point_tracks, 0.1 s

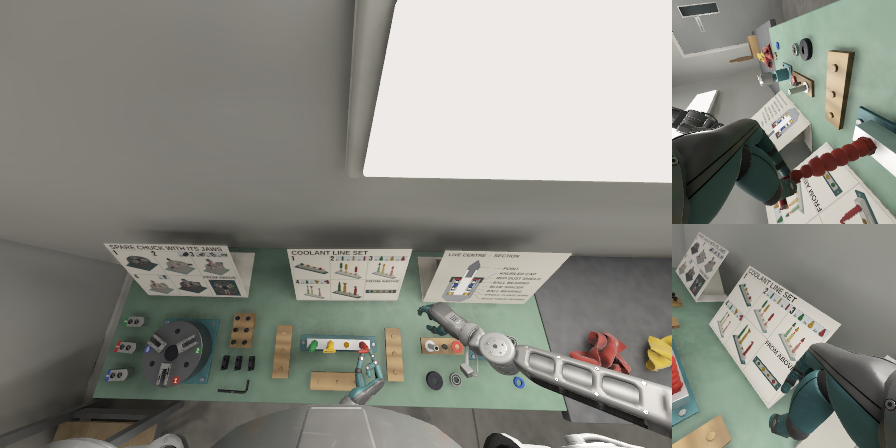R 290 313 728, -19 45 87, -47 -82 32, 18, tips 15 24 124, 15 70 125, 7 43 74, -10 40 66. L 100 412 713, -1 -71 70, -100 -2 -3, 0, tips 17 -36 124, 16 -56 125, 7 -45 63, -10 -43 56. Base. Head 0 69. Camera 1816, 0 -36 -93
0: (447.3, 316.1, 0.623)
1: (427.7, 324.9, 0.722)
2: (420.7, 313.7, 0.734)
3: (0.015, 0.024, 0.124)
4: (0.015, 0.070, 0.125)
5: (0.007, 0.043, 0.074)
6: (-0.010, 0.040, 0.066)
10: (370.9, 400.4, 0.629)
11: (363.1, 352.6, 0.712)
12: (369.4, 352.6, 0.713)
13: (0.017, -0.036, 0.124)
14: (0.016, -0.056, 0.125)
15: (0.007, -0.045, 0.063)
16: (-0.010, -0.043, 0.056)
base: (0.000, 0.000, 0.000)
head: (-0.001, 1.199)

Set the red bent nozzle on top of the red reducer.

5: (0.007, 0.043, 0.075)
10: (370.8, 400.1, 0.632)
11: (362.9, 352.6, 0.716)
12: (369.3, 352.6, 0.717)
13: (0.018, -0.043, 0.122)
14: (0.017, -0.049, 0.123)
head: (-0.004, 1.197)
